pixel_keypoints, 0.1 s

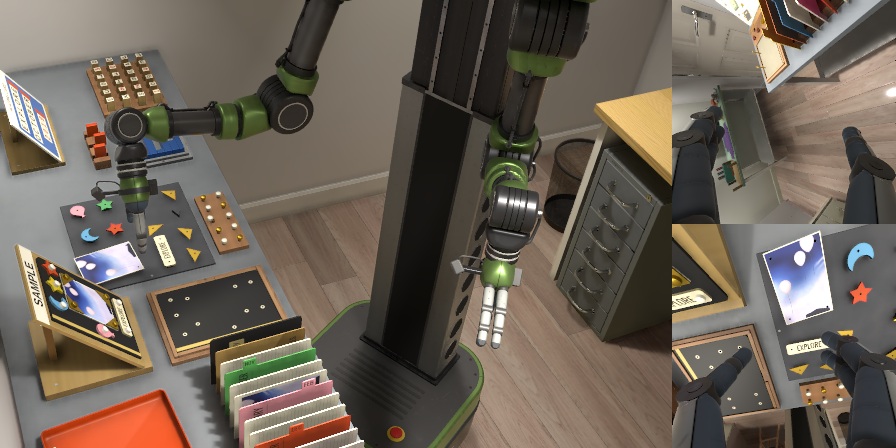R -417 15 1870, -7 72 69, -29 -67 68, 77, tips 0 -45 148, 12 49 148, -12 49 148. L 261 201 1546, -21 97 -11, 7 13 99, 126, tips 0 75 145, 12 -74 147, -12 -74 147. Base. Camera 1434, 8 -73 -68

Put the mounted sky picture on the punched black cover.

R275467518289556514272500520t500483498i500511498m500511498 L660569500643669500651669500
